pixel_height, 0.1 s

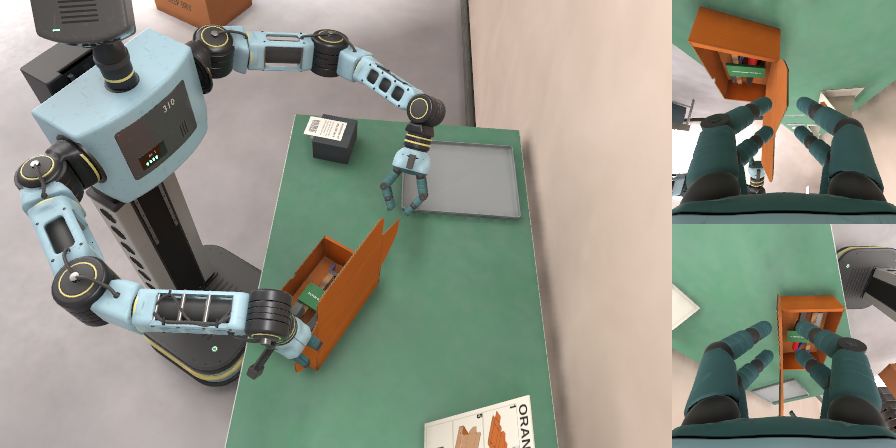R -83 956 384, 10 98 18, -83 -2 56, 24, tips 19 -20 131, 19 20 131, -19 21 131, -19 -20 131. L 143 982 727, -24 71 -66, 95 2 -32, 25, tips 19 21 132, 19 -20 131, -19 -20 131, -19 20 131. Base. Camera 1220, 0 82 57, 100 0 0

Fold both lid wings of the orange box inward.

R298345246500500500497t500503500i500496499m500496499r500505499 L397212225500500500497t500496498i500503500m500503500r500495498 B500500500
